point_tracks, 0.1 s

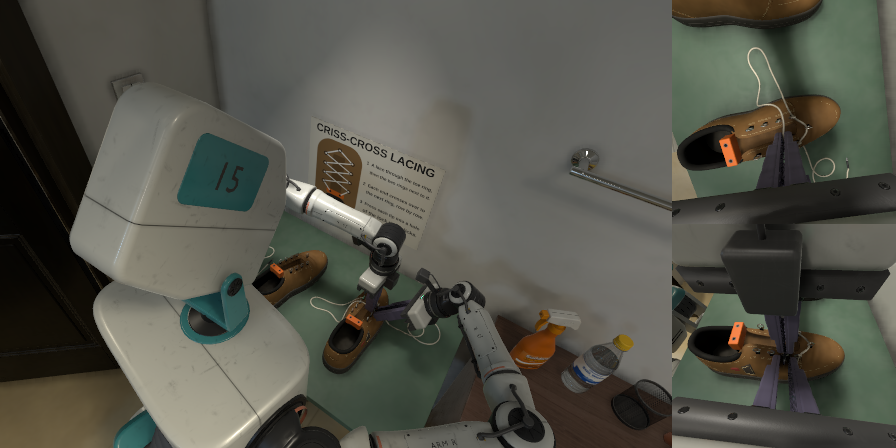R 122 242 979, -64 30 70, 58 -41 71, 14. L 96 221 986, -9 72 69, 61 -51 61, 3. Base. Camera 924, 9 -72 -68
0: (415.6, 306.3, 0.894)
1: (377.0, 316.3, 0.967)
2: (383.2, 308.9, 0.991)
10: (377.7, 276.9, 0.903)
11: (372.4, 301.3, 0.993)
12: (367.7, 306.9, 0.979)
base: (0.000, 0.000, 0.000)

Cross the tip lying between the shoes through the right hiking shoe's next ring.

0: (415.7, 306.4, 0.894)
1: (378.3, 314.8, 0.972)
2: (382.1, 310.4, 0.986)
10: (377.7, 276.9, 0.903)
11: (372.1, 301.7, 0.992)
12: (368.0, 306.5, 0.980)
base: (0.000, 0.000, 0.001)
